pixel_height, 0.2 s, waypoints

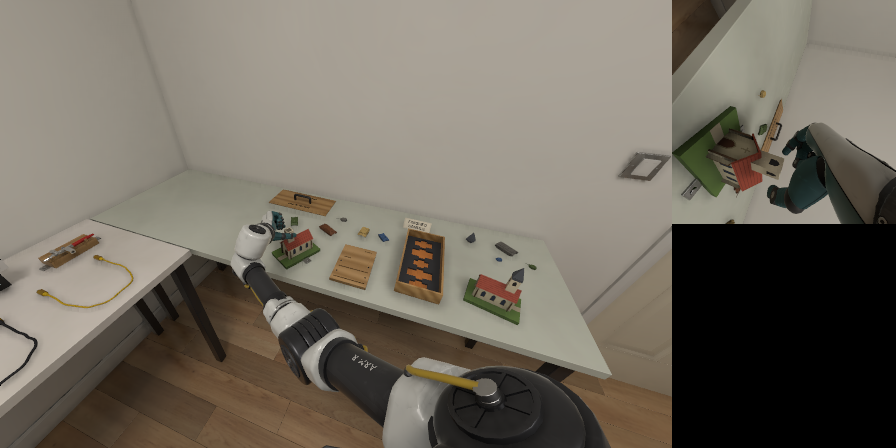R -150 529 671, 64 50 58, -68 0 74, 31, tips 15 15 124, 15 79 125, 6 44 74, -10 40 66, -21 39 60. Base. Head -40 34. Camera 649, 2 60 80, 100 -3 0

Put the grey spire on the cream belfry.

R286225141500500500501t500499500i500501500m500500499r500500500l500500500 B500500500
